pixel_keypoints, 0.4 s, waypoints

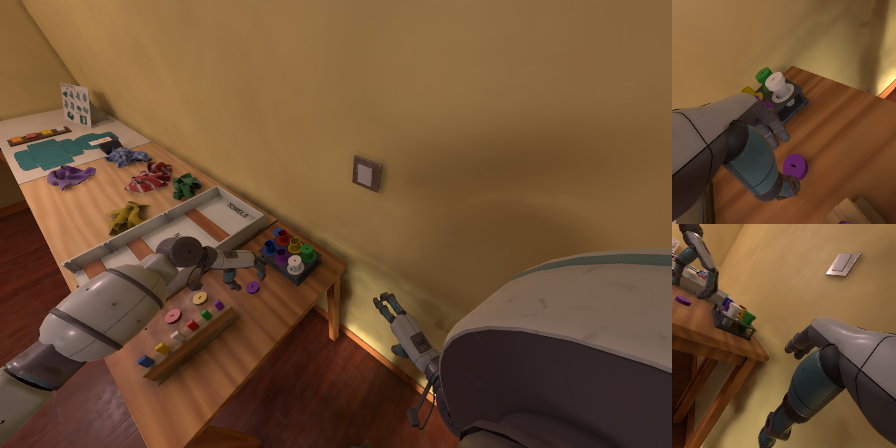R 151 295 655, -21 21 95, -30 -95 14, 119, tips 21 -14 152, 30 130 154, 6 130 154. L -301 195 776, 0 72 70, -80 42 -43, 57, tips 21 -19 153, 33 -96 154, 9 -96 155. Camera 743, 0 -71 -70

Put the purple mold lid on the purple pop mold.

R572665500t500500500i500500500m500500500 L404556521406593522423579516t500497500i500501500m500502500
